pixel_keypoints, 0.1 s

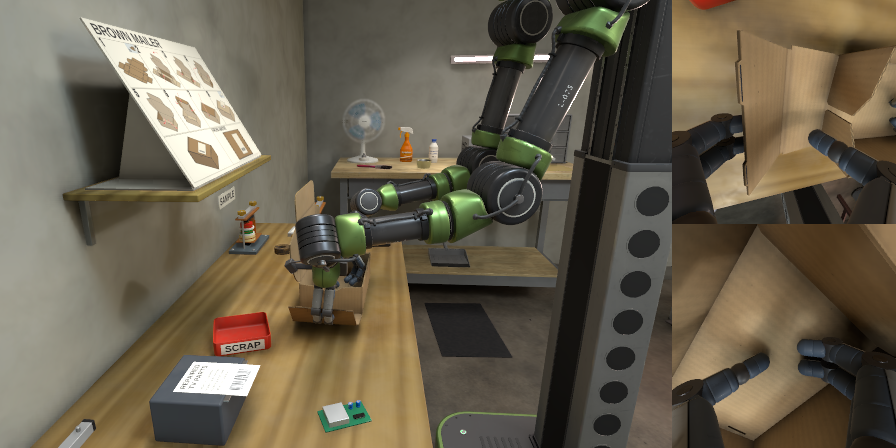R 19 169 1172, -2 96 27, 81 -15 57, 27, tips 0 -23 129, 12 21 131, -12 21 131. L -17 185 930, 1 86 51, 17 -50 85, 48, tips 0 33 129, 12 -32 131, -12 -32 131. Base. Camera 498, -1 -96 -28

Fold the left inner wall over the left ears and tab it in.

R508536502499601501516593506t500490505i500500500m500500500 L498523525496577522490602529t500500500i500500500m500500500 B500500500
